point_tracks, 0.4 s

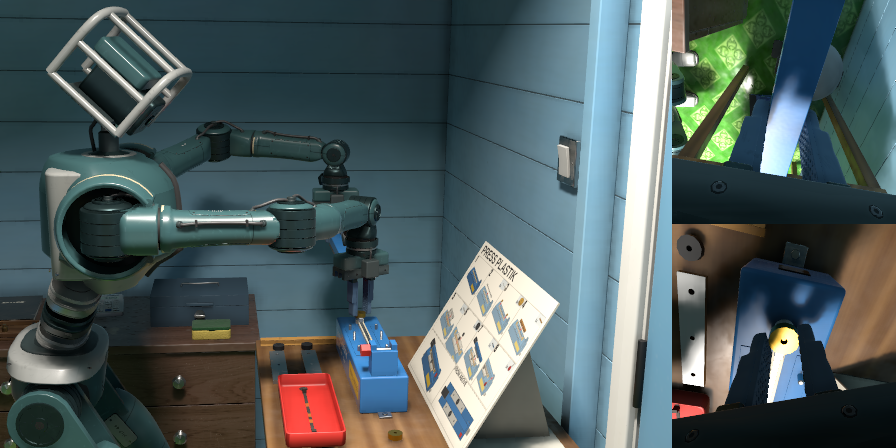R 50 177 1912, -2 98 21, 85 -10 52, 24. L -3 33 2245, -1 98 21, 99 -1 12, 25. Base. Camera 1477, 2 -98 -21
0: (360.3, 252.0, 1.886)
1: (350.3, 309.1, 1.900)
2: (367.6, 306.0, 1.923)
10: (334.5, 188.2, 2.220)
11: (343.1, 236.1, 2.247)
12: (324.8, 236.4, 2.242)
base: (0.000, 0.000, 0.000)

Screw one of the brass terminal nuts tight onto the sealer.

0: (360.3, 252.0, 1.886)
1: (354.6, 306.9, 1.915)
2: (363.5, 308.2, 1.908)
10: (334.5, 187.8, 2.220)
11: (338.0, 235.8, 2.246)
12: (329.9, 235.9, 2.243)
